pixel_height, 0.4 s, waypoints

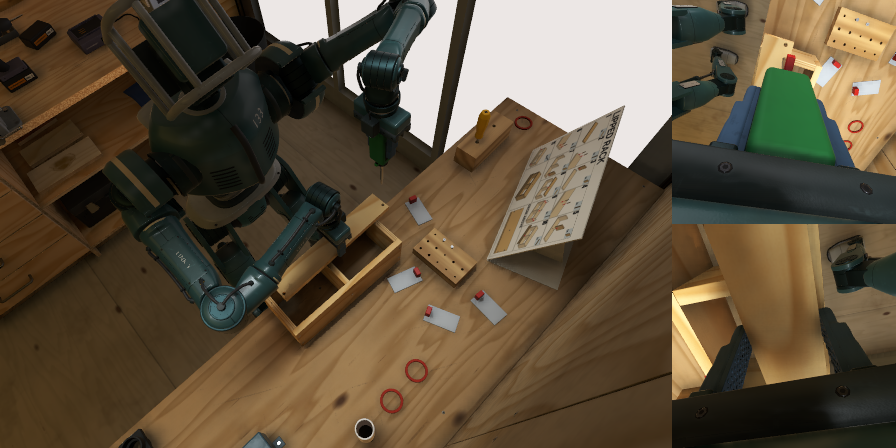R -91 1004 503, 0 100 0, -69 1 73, 59. L 38 758 609, 1 100 0, 73 0 -69, 42. Base. Camera 1147, -7 87 49, 100 8 0

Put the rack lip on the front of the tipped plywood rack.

R331242145500501500490 L381145391500500500490 B485479478
